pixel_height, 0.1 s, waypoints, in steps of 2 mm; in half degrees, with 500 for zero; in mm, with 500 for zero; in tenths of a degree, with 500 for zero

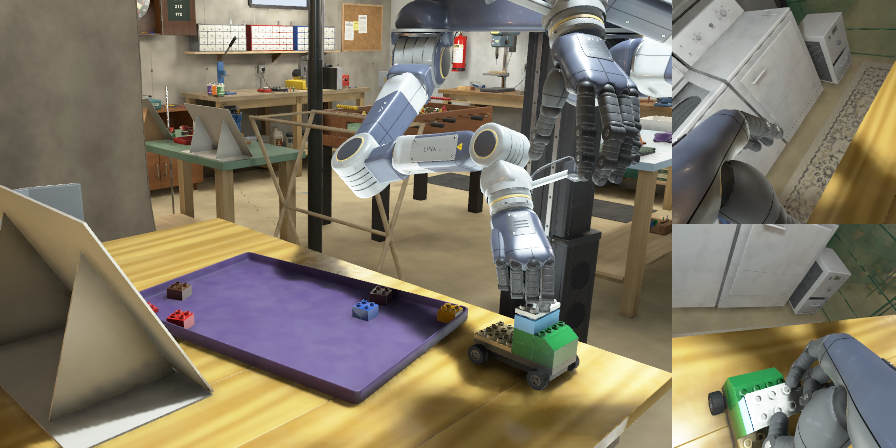R 281 361 851, 13 99 0, -3 0 -100, 16, tips 17 26 106, 17 68 107, 6 45 64, -10 43 57, -22 42 51. L 247 127 712, -16 99 -2, -19 -1 98, 96, tips 15 12 123, 21 -106 124, 4 -106 125, -13 -107 122, -28 -104 102. Base. Camera 1426, 0 27 96, 100 -1 0

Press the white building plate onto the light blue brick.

R534317525505500501485t501505499i501493498m500500500r500500500l500500500 L561159649500500500500 B500500500
